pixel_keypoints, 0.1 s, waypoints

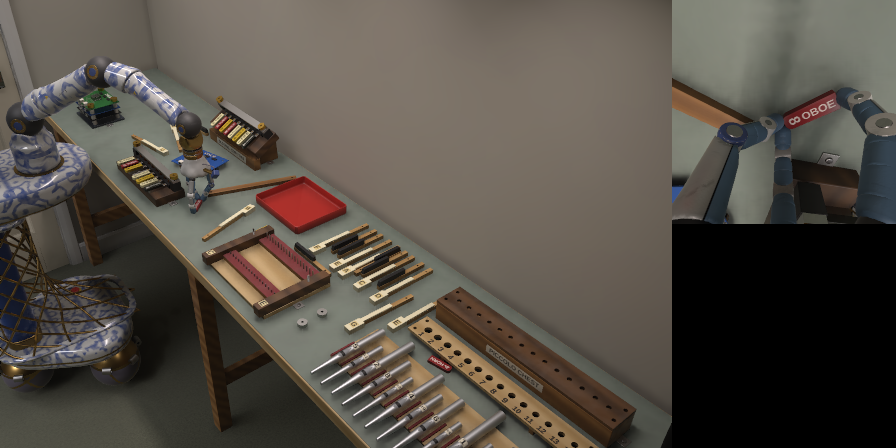R -428 -83 2137, 2 83 56, -93 22 -30, 39, tips 0 -9 147, 56 33 149, -8 3 147. Base. Camera 1153, -2 -82 -57

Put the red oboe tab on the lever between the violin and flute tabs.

R359408500371456499357460500t500504498i488493501m504502499 B500500500
